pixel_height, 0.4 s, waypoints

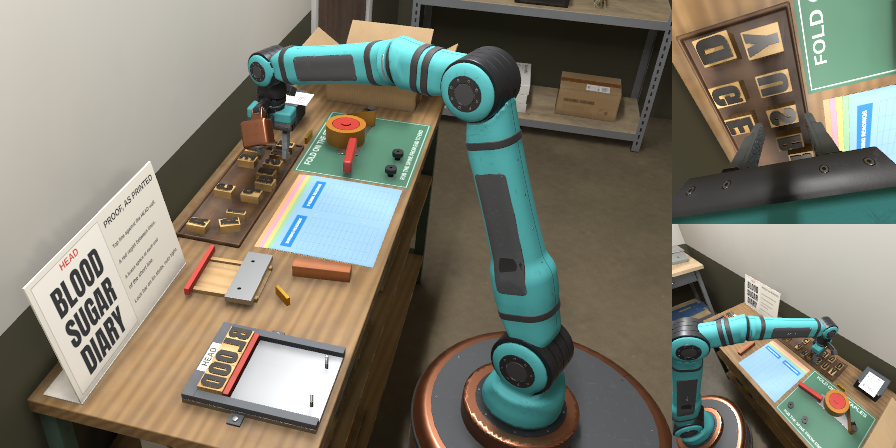R -137 884 1592, 0 100 0, 96 0 -28, 55. Camera 942, 1 57 82, 100 -2 0

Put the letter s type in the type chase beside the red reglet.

R272151053501500500500
